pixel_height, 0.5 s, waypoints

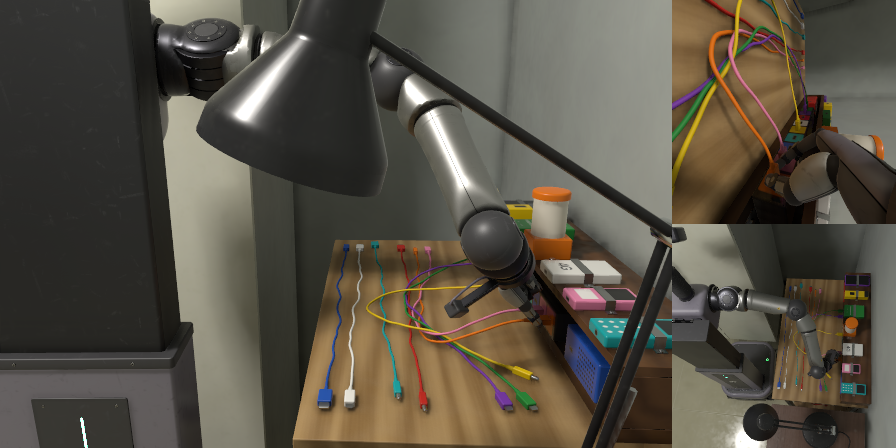R 277 345 721, 59 81 1, 4 -4 100, 3, tips 14 28 104, 14 51 105, 6 38 53, -9 36 47. Base. Camera 392, 0 28 96, 100 1 0

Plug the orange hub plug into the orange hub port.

R536316046494500500497t503534481i507467479m500500500r500500500
